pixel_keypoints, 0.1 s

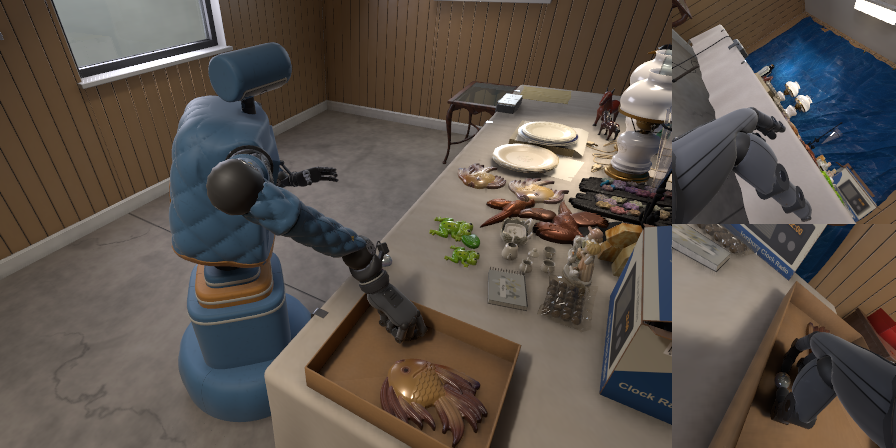R 143 248 894, 3 82 57, 76 35 -55, 12, tips 18 26 107, 26 66 108, 6 44 69, -13 42 60. L -57 -188 1613, 51 32 -80, -84 40 -38, 96, tips 17 13 122, 29 -106 123, 6 -107 125, -18 -107 121. Camera 1455, -3 -82 -56

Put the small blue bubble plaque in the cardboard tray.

R565606501553655505570670497t500492501i501510501m500500505r500499505 L472420500i500500500m500500500
